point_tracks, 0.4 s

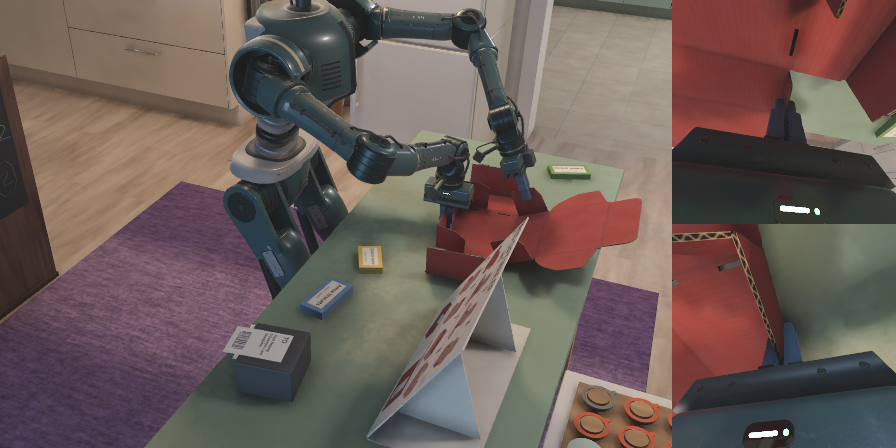R 272 6 1889, 1 85 53, -92 -20 33, 3. L 479 -74 1920, 37 86 36, 40 -49 78, 3. Base. Camera 1812, 0 -85 -53
0: (448.5, 183.0, 1.825)
1: (449.5, 226.3, 1.885)
2: (440.5, 224.5, 1.893)
10: (512.1, 150.7, 1.877)
11: (526.5, 191.3, 1.929)
12: (524.7, 195.6, 1.911)
base: (0.000, 0.000, 0.000)

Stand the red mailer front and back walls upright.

0: (448.5, 186.4, 1.829)
1: (448.6, 229.5, 1.889)
2: (440.7, 227.7, 1.896)
10: (489.5, 152.9, 1.901)
11: (503.2, 193.5, 1.952)
12: (500.9, 197.6, 1.934)
base: (0.000, 0.000, -0.001)
